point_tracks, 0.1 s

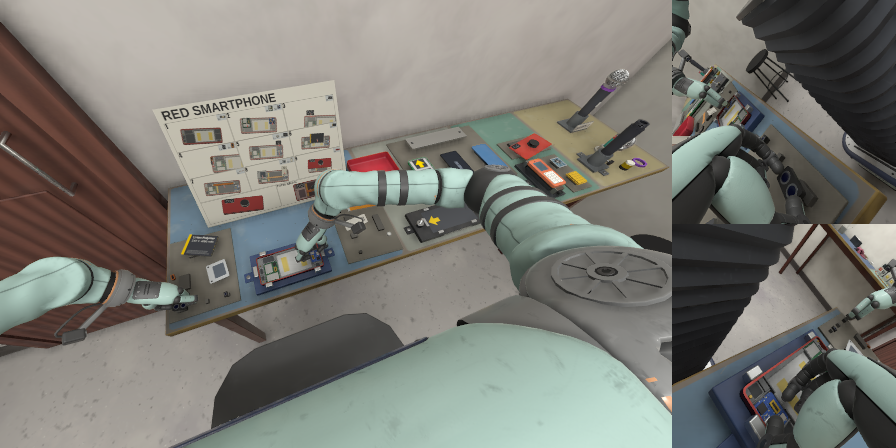R -55 77 611, 10 51 86, -83 52 -21, 9, tips 15 24 91, 14 55 91, 5 36 62. L -348 183 539, -3 54 84, -98 15 -13, 15, tips 14 -20 91, 14 -59 91, 5 -37 54. Base. Head -20 54. Camera 585, 2 -53 -85
0: (303.3, 230.8, 0.508)
1: (318.2, 250.3, 0.614)
2: (308.5, 256.5, 0.608)
3: (0.015, 0.024, 0.091)
4: (0.014, 0.055, 0.091)
5: (0.005, 0.036, 0.062)
10: (146.3, 287.8, 0.439)
11: (171.9, 306.1, 0.537)
12: (188.4, 303.0, 0.542)
13: (0.014, -0.020, 0.091)
14: (0.014, -0.059, 0.091)
15: (0.005, -0.037, 0.054)
base: (0.000, 0.000, 0.000)
head: (-0.351, 0.951)

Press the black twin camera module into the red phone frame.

0: (304.5, 230.6, 0.509)
1: (316.8, 250.1, 0.616)
2: (309.8, 257.2, 0.607)
3: (0.015, 0.025, 0.090)
4: (0.015, 0.050, 0.091)
5: (0.005, 0.036, 0.061)
10: (141.4, 285.3, 0.428)
11: (172.0, 304.1, 0.528)
12: (181.7, 301.7, 0.531)
13: (0.014, -0.025, 0.089)
14: (0.015, -0.055, 0.090)
15: (0.005, -0.037, 0.053)
